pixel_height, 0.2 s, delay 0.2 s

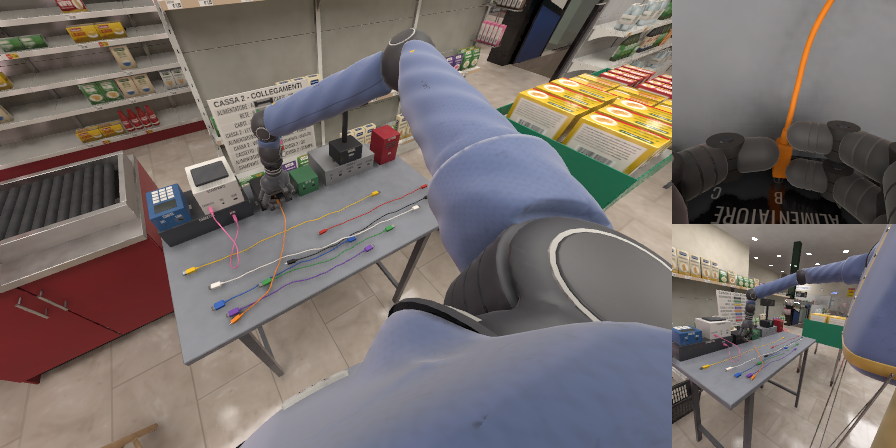R -240 742 730, -8 100 5, -82 -4 -57, 4, tips 0 -15 159, 15 11 159, -15 12 160. Base. Head -36 50. Camera 780, 0 77 64, 100 0 0

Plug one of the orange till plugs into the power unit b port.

R277202039500500500496t500512492i500491495m500489494
